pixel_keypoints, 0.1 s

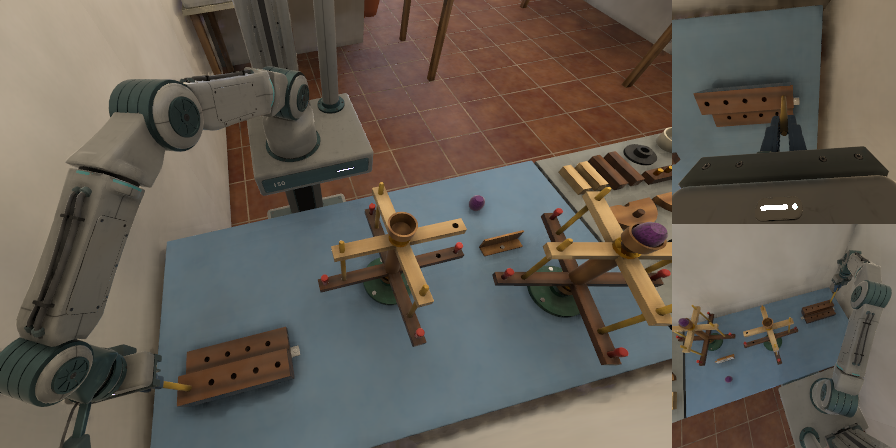R -334 290 541, 4 54 84, -97 23 -9, 11. Base. Camera 799, -5 -53 -84

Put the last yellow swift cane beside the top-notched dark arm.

R251719424309730438297735440 B500500500
